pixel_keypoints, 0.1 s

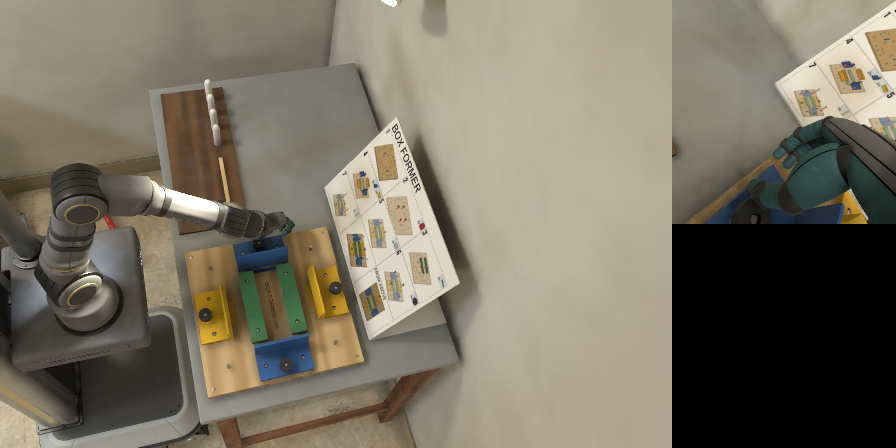R -149 26 1482, -9 47 88, 85 -43 32, 33, tips 25 18 103, 20 64 106, 5 64 106. Base. Camera 1375, 9 -47 -88

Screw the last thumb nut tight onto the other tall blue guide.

R435488494428531495444518494t492503500i500500500m500500500 B500500500
